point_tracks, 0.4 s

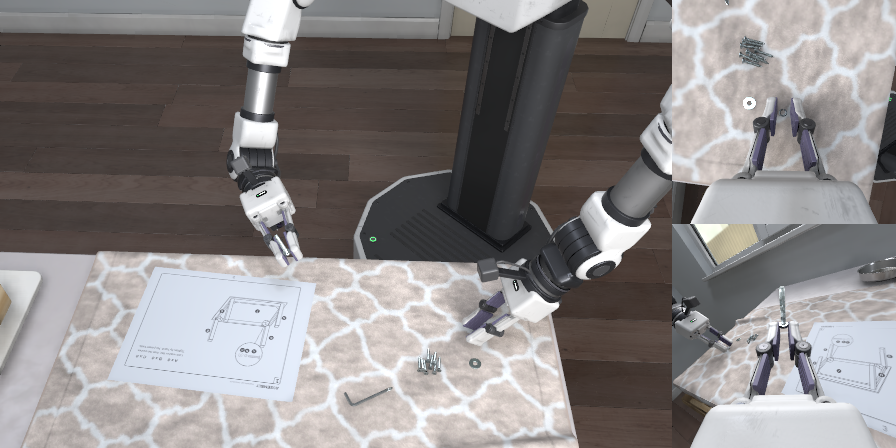R -73 42 969, 34 69 -64, -89 45 1, 10. L 214 160 977, -55 59 59, -7 -74 67, 17. Camera 1598, -2 -68 -74
0: (264.9, 198.5, 1.046)
1: (295.4, 246.6, 0.969)
2: (277.5, 255.6, 0.970)
10: (533.2, 285.7, 0.907)
11: (472.9, 317.7, 0.990)
12: (478.2, 338.2, 0.965)

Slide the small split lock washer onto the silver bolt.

0: (264.9, 198.2, 1.046)
1: (292.4, 247.8, 0.969)
2: (280.4, 253.9, 0.970)
10: (532.1, 288.0, 0.911)
11: (472.2, 319.6, 0.994)
12: (477.5, 340.1, 0.970)
